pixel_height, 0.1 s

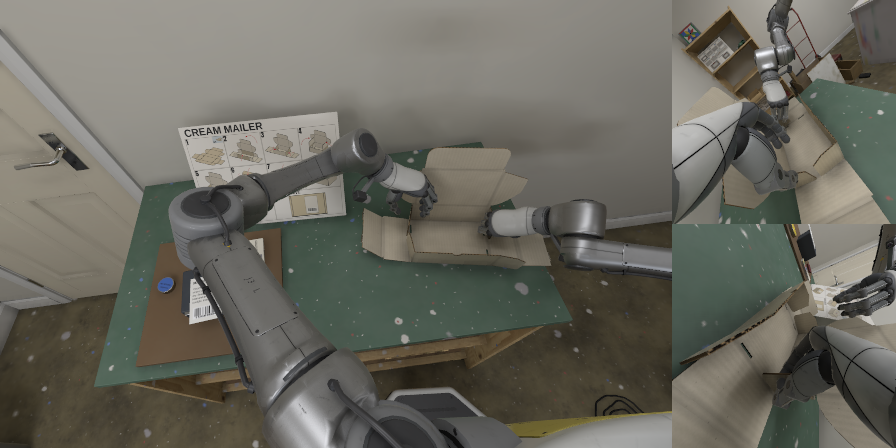R 372 784 472, 1 85 52, -100 -1 4, 0, tips 18 41 122, 20 54 124, 7 49 67, -11 46 60. L 142 677 467, 12 99 1, -99 12 8, 44, tips 14 -21 134, 25 -81 135, 6 -81 135, -11 -82 131. Base. Camera 823, -5 84 54, 100 6 0

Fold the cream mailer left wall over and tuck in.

R488228034500500500500t503527487i506476481m500500501r500500500 L384210146497501495499t500500500m500501500r500500500 B500500500
